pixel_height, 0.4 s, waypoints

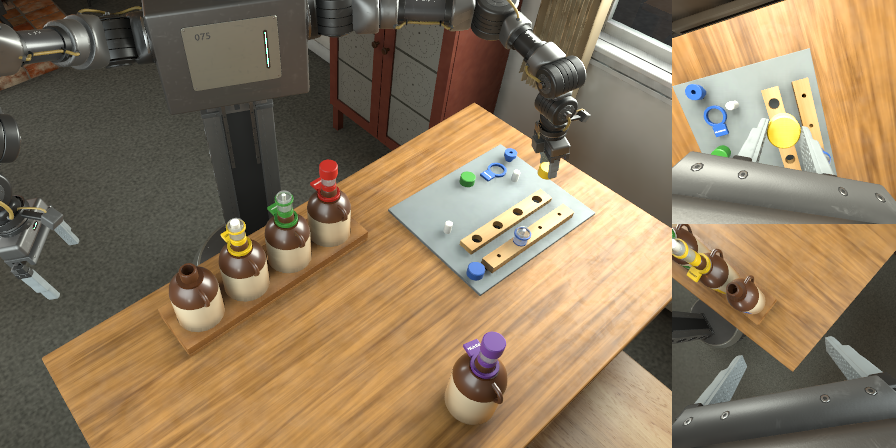R -492 844 625, 26 97 0, 1 0 -100, 110. L 554 1056 1100, 20 98 2, 15 -1 -99, 43. Base. Camera 1234, 0 76 65, 100 0 0

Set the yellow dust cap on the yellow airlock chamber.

R060264389500500500500 L516171241500537504491 B500500500
